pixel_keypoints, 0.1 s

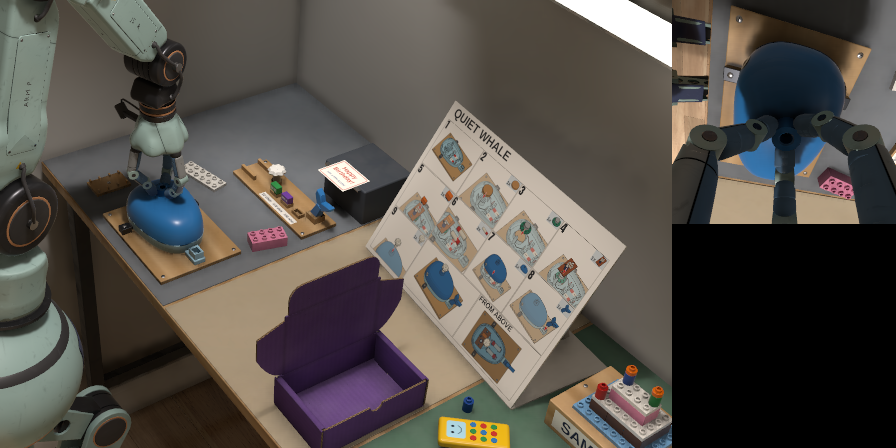R -298 -63 1849, -6 78 62, 93 -17 31, 17, tips 0 -14 146, 15 9 146, -15 9 145. Base. Camera 1204, 6 -78 -62

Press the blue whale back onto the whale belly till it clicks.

R323364504320452505332450502t500520488i475485483m524485484 B500500500
